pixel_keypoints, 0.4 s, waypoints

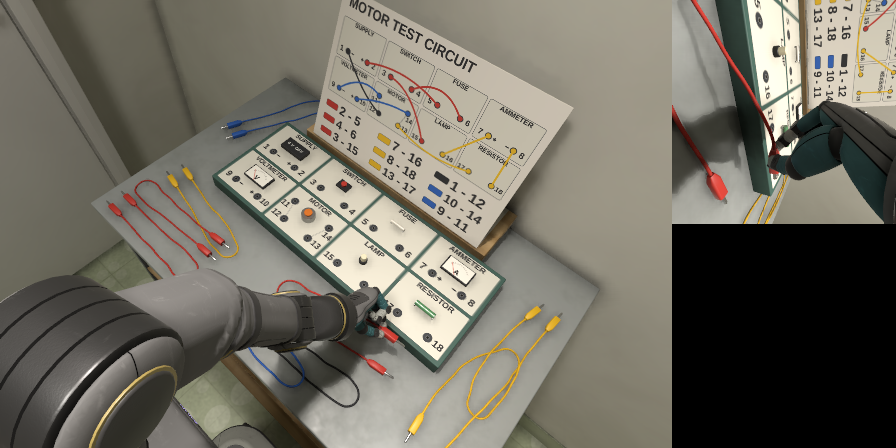R 72 167 701, 48 67 56, 48 -74 47, 0, tips 11 30 104, 15 48 106, 5 37 56. Base. Camera 744, 4 -54 -84

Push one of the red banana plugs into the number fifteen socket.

R523549468527618508535606504t505518493i502481492m500501497 B500500500
